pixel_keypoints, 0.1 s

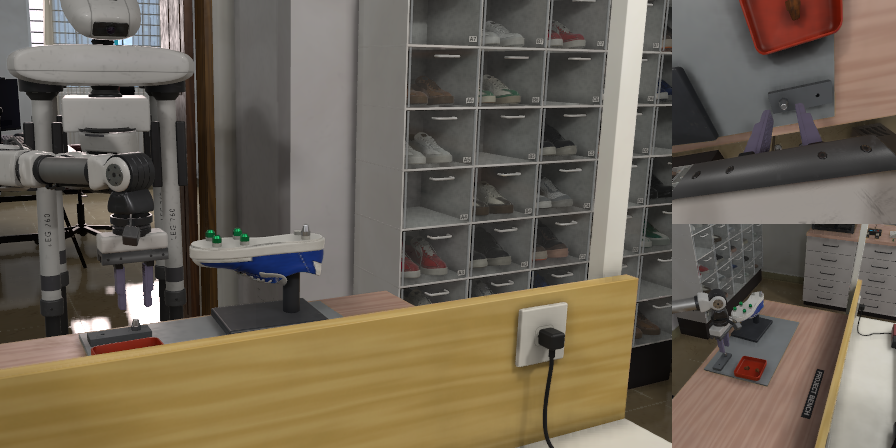R -349 133 1298, -1 98 19, -89 8 -46, 33. Camera 479, 1 -98 -21

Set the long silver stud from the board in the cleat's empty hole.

R297515501315612501284617502
